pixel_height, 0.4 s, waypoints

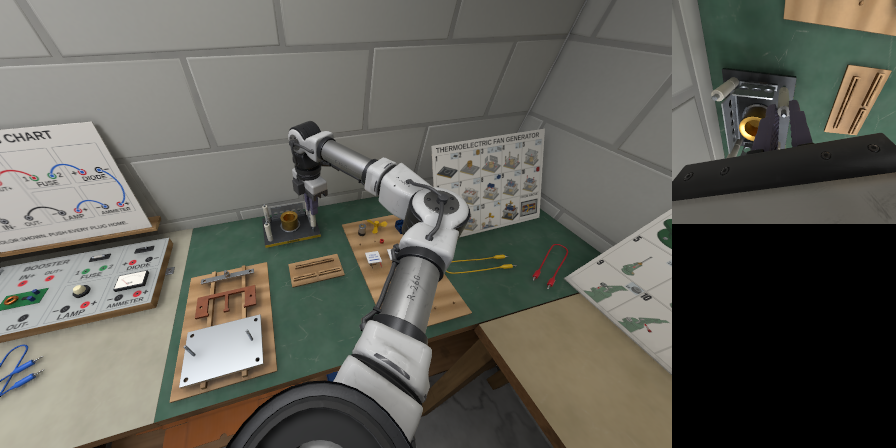R -73 483 576, 0 100 0, 58 0 -81, 15. Base. Camera 588, 0 69 72, 100 0 0

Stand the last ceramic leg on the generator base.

R311210095500500500493
